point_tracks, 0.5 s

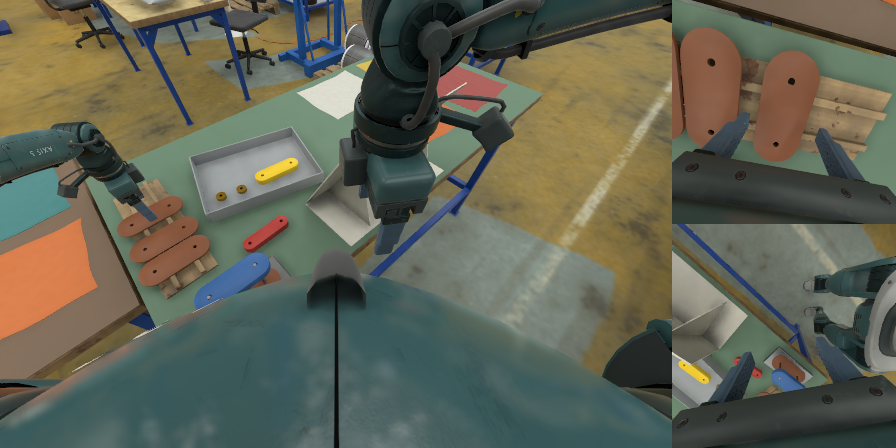R 50 -10 329, 0 57 82, 16 81 -56, 80. L -507 -49 674, 0 57 82, -67 -61 42, 86. Base. Head 0 55. Camera 1421, 0 -57 -82
0: (390.1, 135.7, 0.230)
1: (365.0, 186.5, 0.357)
2: (383.9, 248.6, 0.301)
10: (110.3, 171.2, 0.575)
11: (136.3, 193.4, 0.696)
12: (150.6, 216.7, 0.651)
base: (0.000, 0.000, 0.000)
head: (0.001, 0.960)

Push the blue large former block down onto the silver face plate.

0: (283.7, 159.3, 0.245)
1: (288.8, 201.4, 0.371)
2: (309.5, 259.5, 0.317)
10: (112.8, 174.9, 0.583)
11: (138.1, 196.2, 0.704)
12: (152.4, 219.4, 0.659)
head: (0.001, 0.959)
